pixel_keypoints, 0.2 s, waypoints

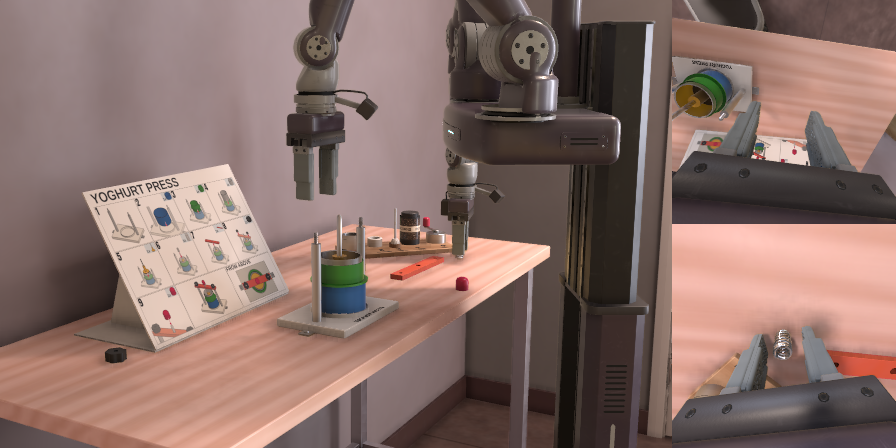R 297 56 2136, 0 98 20, -27 19 -94, 42. L -31 -55 1431, 0 98 20, -55 16 -82, 54. Base. Camera 506, 0 -98 -20

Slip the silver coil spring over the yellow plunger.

R623460500623532492621536509 L479335500 B500500500
